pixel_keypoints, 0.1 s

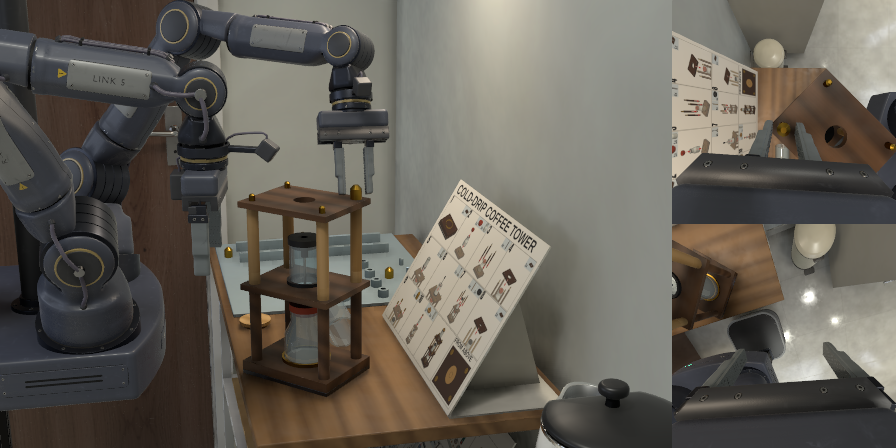R -175 38 1352, 1 96 29, -1 29 -96, 110. L 31 -59 1578, 5 100 -8, -99 4 -10, 32. Base. Camera 712, -1 -96 -28

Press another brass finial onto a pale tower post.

L515328500502439500534437500
